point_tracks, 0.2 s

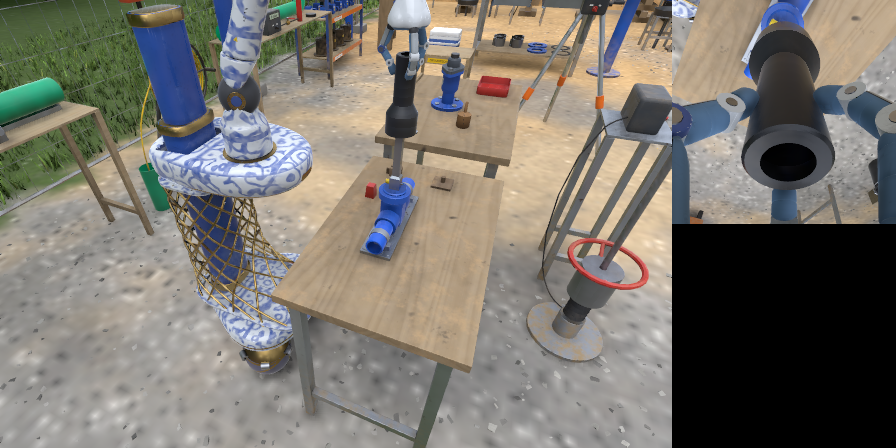R 160 -358 850, 4 77 63, 93 21 -31, 42, tips 0 -27 146, 26 15 146, -25 15 146. Base. Camera 1433, -2 -77 -64
0: (408.7, 9.6, 0.774)
1: (391.2, 67.6, 0.860)
2: (417.3, 69.7, 0.841)
3: (0.000, -0.027, 0.146)
4: (0.026, 0.015, 0.146)
5: (-0.025, 0.015, 0.146)
base: (0.000, 0.000, 0.000)

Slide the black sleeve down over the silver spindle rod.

0: (406.9, 24.1, 0.792)
1: (393.1, 79.8, 0.875)
2: (412.6, 81.5, 0.861)
3: (0.000, 0.000, 0.132)
4: (-0.006, -0.006, 0.126)
5: (0.006, -0.006, 0.126)
